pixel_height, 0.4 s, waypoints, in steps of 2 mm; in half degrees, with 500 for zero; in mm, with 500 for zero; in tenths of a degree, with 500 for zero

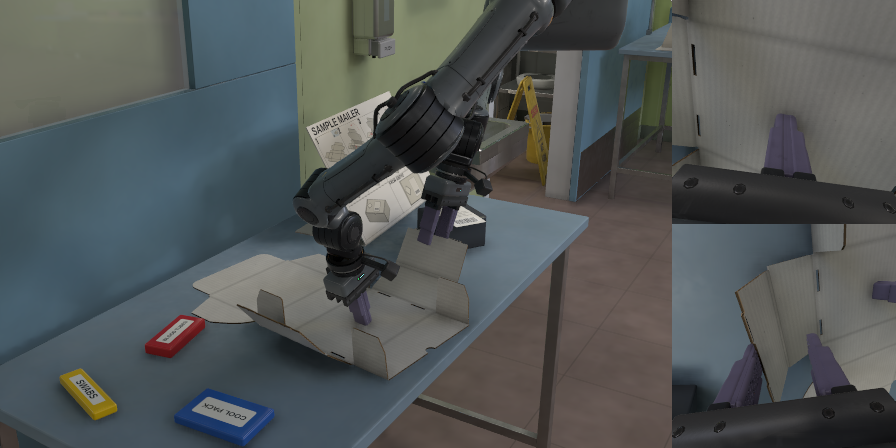R 183 616 1469, -27 95 -15, -64 -29 -71, 49. L 35 709 1313, 20 95 23, -64 31 -71, 0. Base. Camera 1574, -1 37 93, 100 2 0

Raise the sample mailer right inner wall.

R418228495492496493499 L363318430500500500500 B500500500
